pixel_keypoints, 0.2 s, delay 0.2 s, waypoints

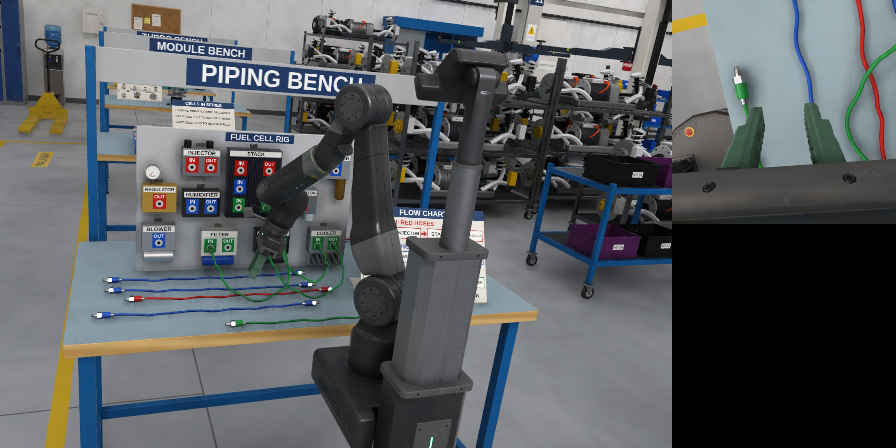R -228 128 1598, -48 86 18, -21 -31 93, 33. Base. Camera 753, 11 -95 -30

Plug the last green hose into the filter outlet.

R437529491418592488414581486 B500500500
